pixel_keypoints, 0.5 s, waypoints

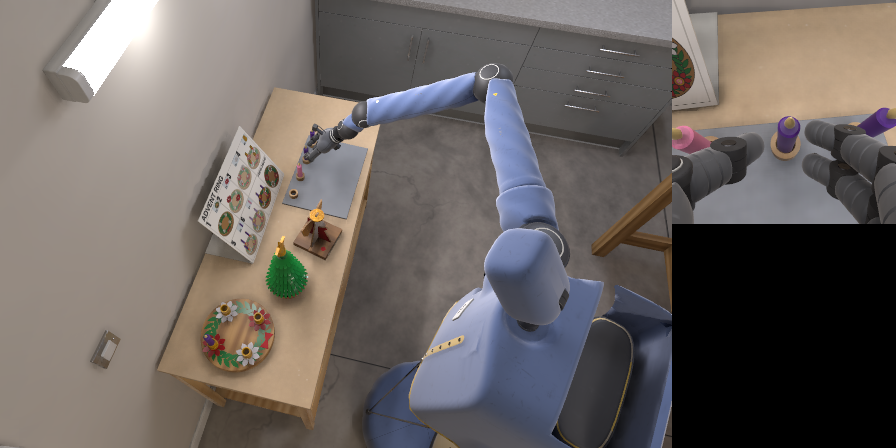R -103 -300 1858, -56 16 81, 42 -79 45, 32, tips 0 -28 176, 15 26 178, -15 27 178. Base. Camera 1576, 1 -49 -87

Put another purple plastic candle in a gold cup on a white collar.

R486378512467400510474383513t500500500i500500500m500499500 B500500500
